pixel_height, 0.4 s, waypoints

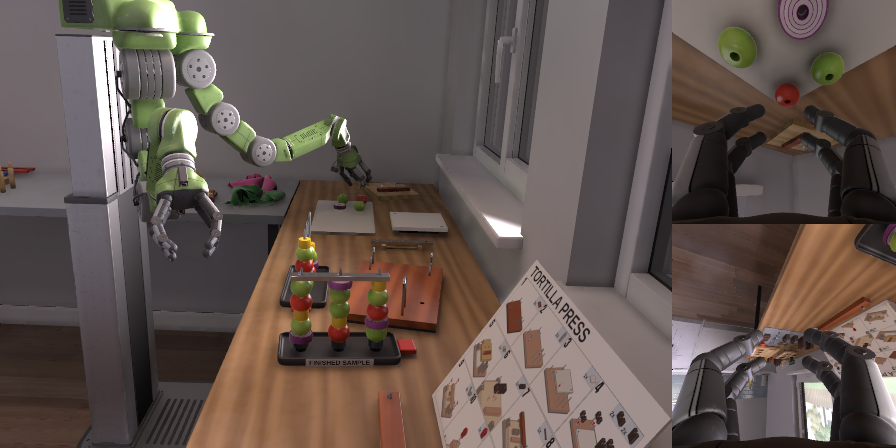R -246 338 946, 25 72 -65, 93 0 36, 44, tips 18 -30 147, 18 30 147, -18 30 146, -18 -30 147. L 97 481 2132, 38 85 37, -70 0 72, 43, tips 19 30 147, 18 -29 147, -18 -29 147, -18 29 147. Base. Camera 585, 1 29 96, 100 -2 0

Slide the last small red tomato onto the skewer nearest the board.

R189247248500500500501t500500500i500500500m500500500r500500500 L362181096500497500501t500501500i500500500m500500500r500500500
